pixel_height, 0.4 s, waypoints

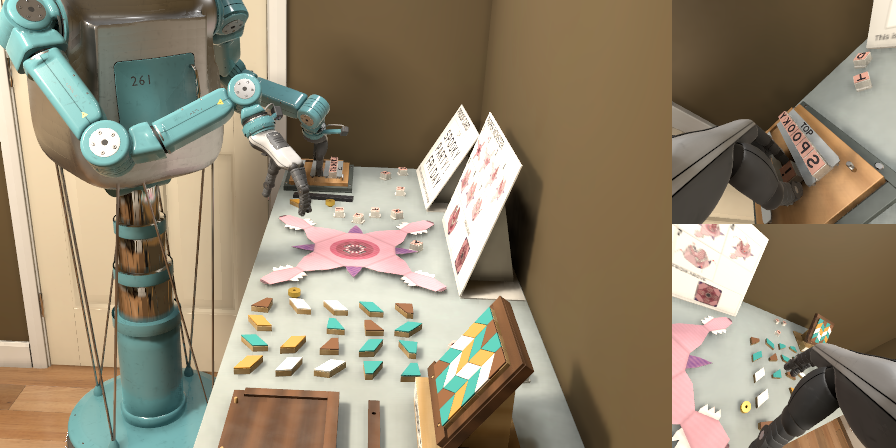R -86 535 1426, 0 100 0, 70 0 -71, 96, tips 15 -12 123, 21 106 124, 4 106 125. L -30 691 2092, 0 100 0, -2 0 -100, 16, tips 15 -25 124, 15 -68 125, 7 -43 69. Base. Camera 733, 1 38 93, 100 -3 0

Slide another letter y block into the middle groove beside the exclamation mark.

R285199197 L329158078500501501504t501503500i500497500m500500505 B500499500
